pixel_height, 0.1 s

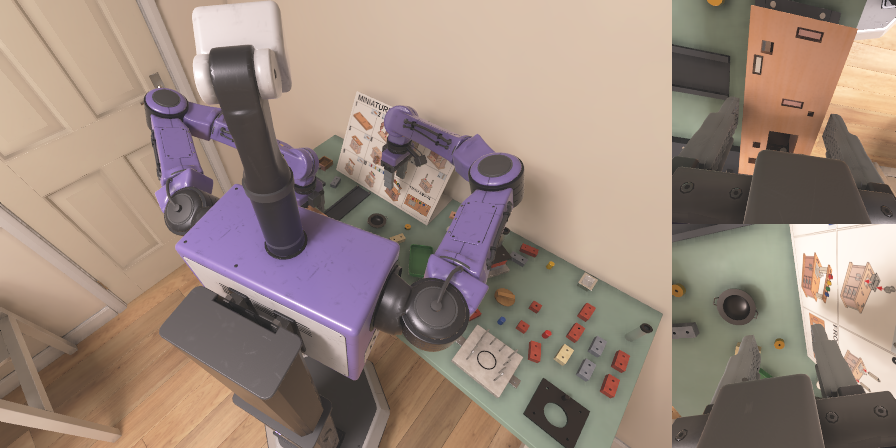R 147 726 755, 0 100 0, 69 0 72, 51. L -121 773 660, 0 100 0, -69 0 -73, 82. Base. Camera 865, -4 78 63, 100 5 0

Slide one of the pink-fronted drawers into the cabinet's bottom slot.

R394178139 L308208114500498500500 B500500500
